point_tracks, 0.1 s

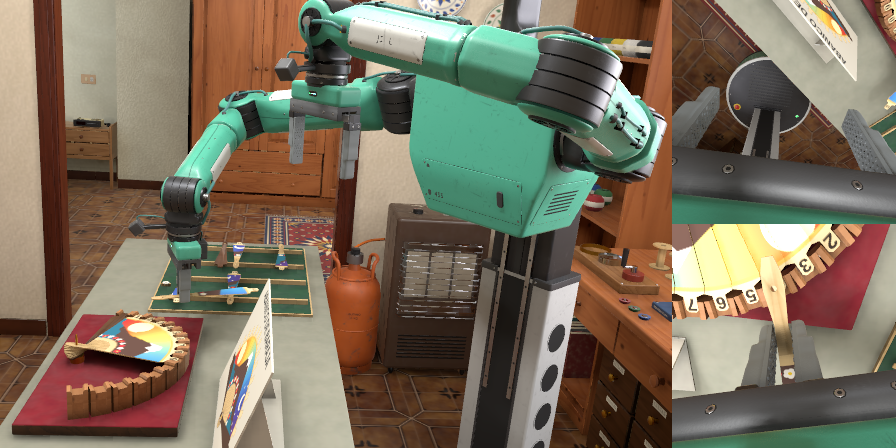R -310 143 1450, -7 96 28, -38 -29 88, 15. L -24 -94 1099, -7 96 27, -66 -25 70, 110. Base. Camera 672, 7 -96 -27
0: (182.8, 237.1, 1.416)
1: (184.1, 296.4, 1.435)
2: (180.8, 290.0, 1.465)
10: (324.9, 83.3, 1.066)
11: (293.5, 154.4, 1.145)
12: (348.3, 170.4, 1.053)
base: (0.000, 0.000, 0.000)

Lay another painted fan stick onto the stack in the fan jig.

0: (156.9, 242.5, 1.369)
1: (156.0, 302.5, 1.393)
2: (156.8, 298.5, 1.412)
10: (325.2, 83.1, 1.066)
11: (293.7, 154.2, 1.145)
12: (348.5, 170.2, 1.054)
